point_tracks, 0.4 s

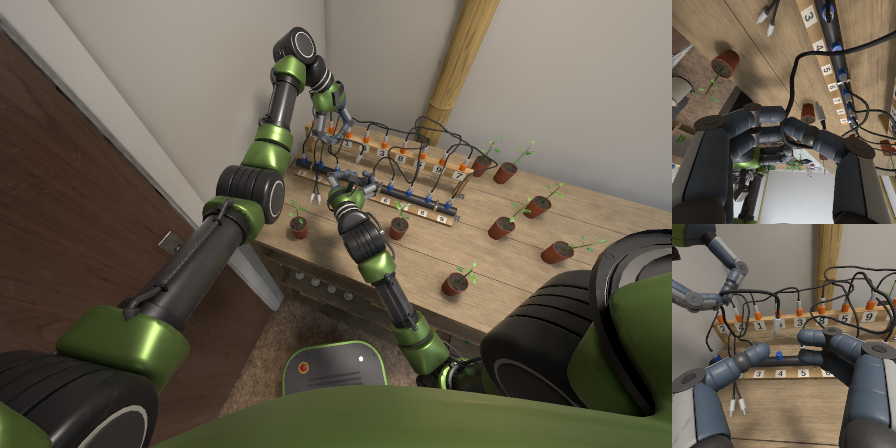R 58 -140 701, 30 -71 64, 95 29 -12, 27, tips 0 -23 129, 12 21 130, -12 21 131. L -1 -230 724, 14 81 58, 85 -39 34, 0, tips 0 8 130, 12 -7 131, -12 -7 131. Base. Camera 1610, 0 -51 -86
0: (344.3, 200.5, 0.624)
1: (348.1, 169.5, 0.704)
2: (364.5, 174.1, 0.698)
3: (0.000, -0.023, 0.129)
4: (0.012, 0.021, 0.130)
5: (-0.012, 0.021, 0.131)
10: (328.1, 95.3, 0.655)
11: (337.7, 140.7, 0.727)
12: (331.6, 142.7, 0.720)
13: (0.000, 0.008, 0.130)
14: (0.012, -0.007, 0.131)
15: (-0.012, -0.007, 0.131)
base: (0.000, 0.000, 0.000)

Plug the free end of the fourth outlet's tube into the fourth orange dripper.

0: (358.5, 185.6, 0.666)
1: (351.3, 157.0, 0.743)
2: (366.3, 162.0, 0.752)
5: (-0.012, 0.022, 0.131)
10: (328.2, 95.3, 0.655)
11: (337.8, 140.7, 0.728)
12: (331.6, 142.8, 0.721)
13: (0.000, 0.003, 0.127)
14: (0.012, -0.003, 0.129)
15: (-0.012, -0.004, 0.129)
